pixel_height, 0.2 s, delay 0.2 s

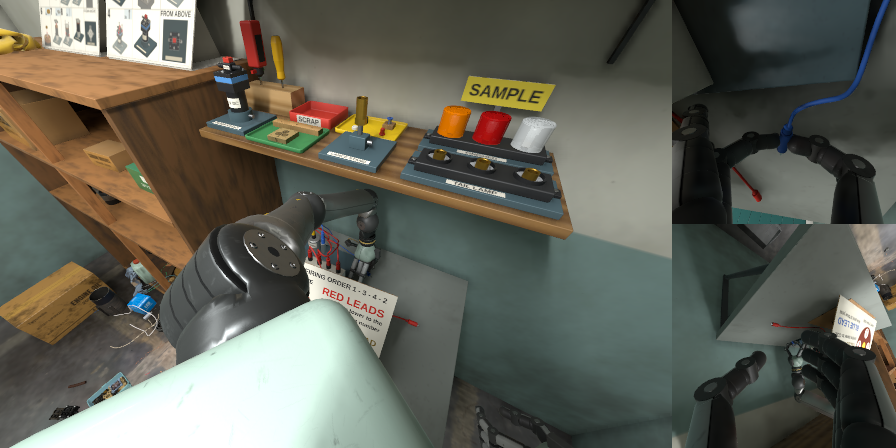R 320 618 83, -28 67 69, -95 -8 -30, 40, tips 0 -30 145, 23 28 147, 0 28 147, -23 28 147. L 119 788 554, 5 97 -24, 65 15 74, 6, tips 0 13 127, 23 -88 140, 0 -11 130, -23 -89 140. Base. Head 61 43. Camera 811, 0 68 73, 100 0 0

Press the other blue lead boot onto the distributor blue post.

R495419193500500500499t500500500i500500500m500500500r500500500 L366272030500500500494t500495498i500502501m500510494r500508504 B500500500 E499500
